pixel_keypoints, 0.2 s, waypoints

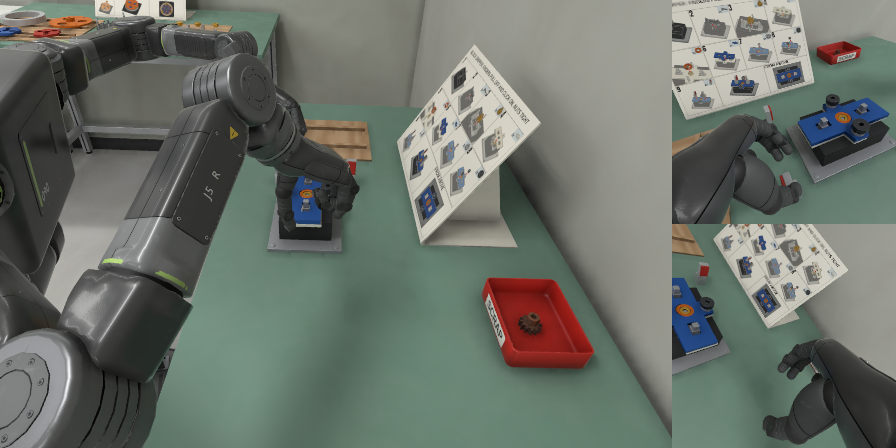R -32 -14 613, -4 78 62, 86 -28 42, 56, tips 15 12 125, 24 82 125, 6 82 125, -10 40 66, -21 39 59. L -122 -178 956, -5 99 13, -100 -6 3, 35, tips 15 -22 125, 24 -72 125, 6 -72 126, -10 -40 66, -22 -39 59. Base. Camera 557, 4 -78 -62

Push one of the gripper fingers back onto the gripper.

R478368500451496498501472501t500500500i500500500m500500500r500500500l500500500 L445304520430386510457388513t500500500i500500501m500500500r500500500l500500500 B500500500
